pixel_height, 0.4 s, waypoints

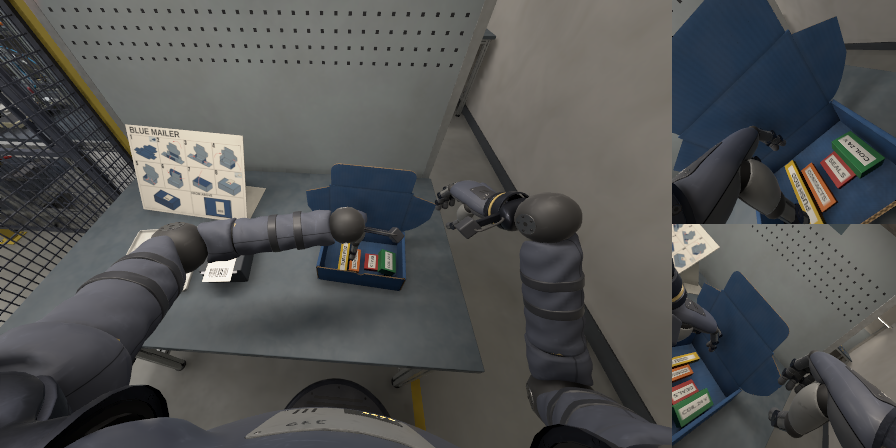R 258 423 370, -3 96 27, -24 -27 93, 34, tips 15 23 125, 21 72 126, 4 71 125, -12 73 121, -27 75 109. L 57 561 397, -1 100 2, -23 2 -97, 95, tips 15 9 124, 24 -101 125, 7 -101 125, -10 -40 62, -22 -40 57. Base. Head 4 51. Camera 679, 0 78 63, 100 0 0

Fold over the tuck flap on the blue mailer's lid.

R427190301508526499501t500499500i500500500m500500500r500500500l500501500 L344239130504555504499t500499500i500500500m500500500r500500503l500500503 B500500499
